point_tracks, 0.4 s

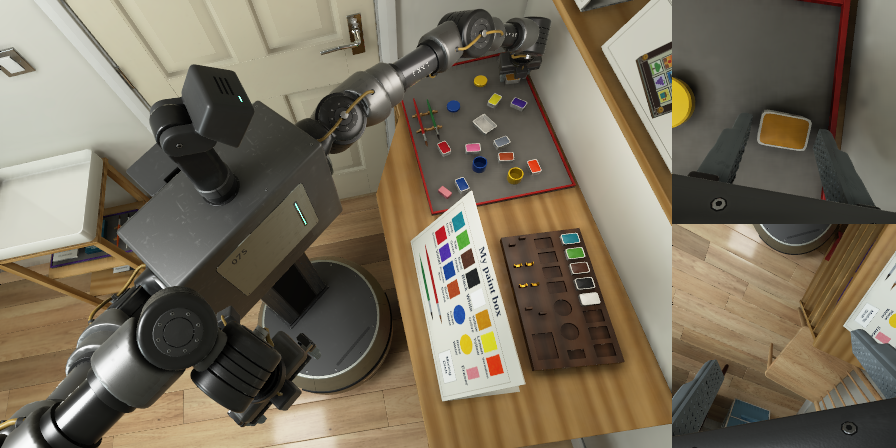R -74 239 670, 16 41 90, 66 -72 21, 110. L 552 -461 1393, 20 12 97, 98 -9 -19, 54. Base. Camera 1178, -16 -41 -90
0: (260.9, 373.6, 0.562)
1: (255.0, 417.7, 0.656)
2: (314.8, 348.8, 0.684)
10: (519.9, 56.2, 1.277)
11: (524.8, 73.0, 1.386)
12: (499.8, 76.7, 1.400)
base: (0.000, 0.000, 0.000)

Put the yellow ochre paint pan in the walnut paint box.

0: (260.8, 373.8, 0.562)
1: (254.9, 417.8, 0.656)
2: (314.7, 349.0, 0.684)
10: (519.8, 56.5, 1.277)
11: (523.7, 73.4, 1.387)
12: (500.7, 76.8, 1.400)
